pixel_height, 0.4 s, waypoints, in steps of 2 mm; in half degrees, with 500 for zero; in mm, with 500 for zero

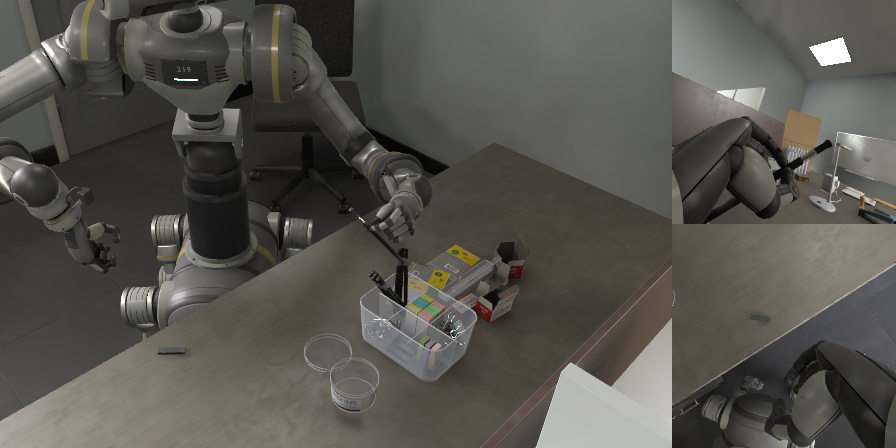R -392 778 974, 56 54 63, -10 79 -60, 10, tips 14 24 90, 14 55 92, 6 37 62, -8 34 55, -18 33 50. L 76 707 947, -77 22 -60, -40 55 73, 0, tips 15 -31 90, 16 -46 91, 5 -38 53, -9 -36 47, -18 -35 43. Camera 1696, 1 59 81, 100 -2 0

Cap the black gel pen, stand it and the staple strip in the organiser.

R116247460500500500501t500500501i501501500m500500499r500500499l500500500 L399222504509490547500t501491496i502510493m500500500r500501500l501501501
